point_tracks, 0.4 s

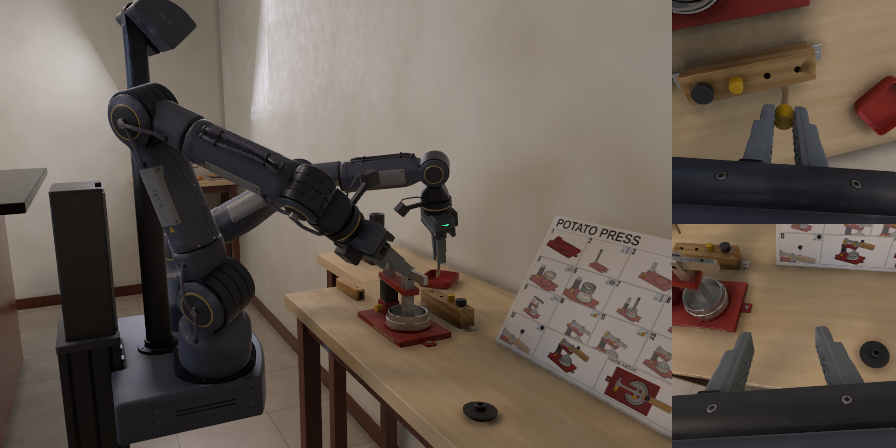R 99 71 1016, 63 53 56, 58 16 -80, 54. L 249 77 1397, 13 90 41, -18 -39 90, 15. Base. Camera 500, -2 -98 -20
0: (348.9, 227.5, 0.949)
1: (378.0, 259.3, 1.045)
2: (405.6, 268.3, 0.986)
10: (435.8, 209.5, 1.347)
11: (436.0, 251.8, 1.413)
12: (441.1, 258.2, 1.381)
base: (0.000, 0.000, 0.000)

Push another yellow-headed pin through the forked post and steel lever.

0: (348.8, 227.6, 0.949)
1: (378.1, 259.4, 1.046)
2: (405.6, 268.4, 0.986)
10: (428.0, 203.4, 1.311)
11: (428.9, 239.4, 1.396)
12: (428.5, 245.1, 1.381)
